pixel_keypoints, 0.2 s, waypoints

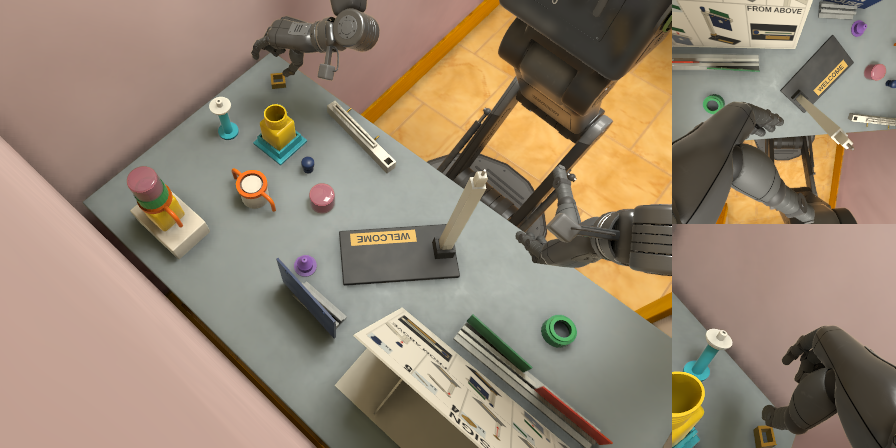R -138 -347 1097, -43 26 87, -86 -42 -29, 37, tips 15 11 124, 15 83 126, 6 44 74, -10 40 66, -22 39 59. L 300 -24 740, -6 -62 78, 19 -78 -60, 96, tips 15 12 123, 21 -106 124, 4 -106 125, -13 -107 122, -28 -104 102. Base. Camera 1826, 0 -43 -90

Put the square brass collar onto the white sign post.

R453207528446271522423245526t500500500i500500500m500500500r500500500l500501499 L738557500721425500687519500 B500500500
